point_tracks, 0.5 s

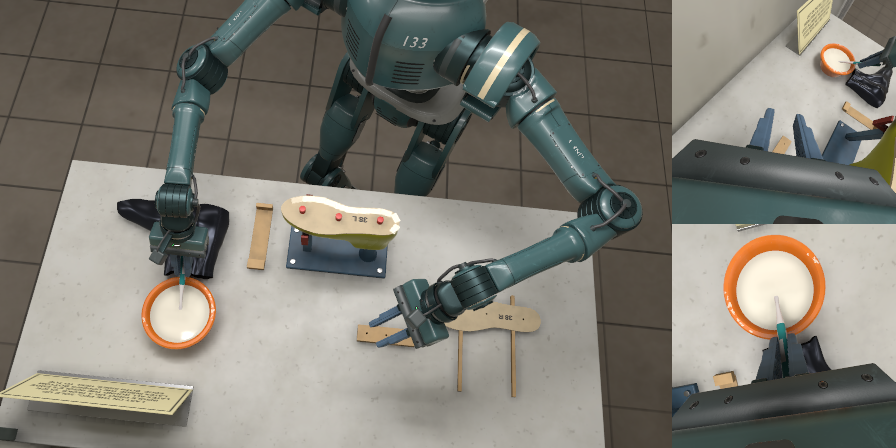R -333 99 1291, -12 69 72, -99 -12 -4, 12. L 82 199 1090, -69 46 56, -32 -89 33, 28. Base. Camera 1346, 4 -37 -93
0: (177.7, 231.0, 1.205)
1: (189.1, 269.3, 1.292)
2: (174.5, 267.6, 1.290)
10: (430.7, 306.7, 1.023)
11: (375.1, 319.2, 1.098)
12: (384.2, 344.0, 1.082)
base: (0.000, 0.000, 0.000)

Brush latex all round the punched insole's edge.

0: (174.0, 222.7, 1.164)
1: (183.9, 262.5, 1.251)
2: (174.3, 261.6, 1.250)
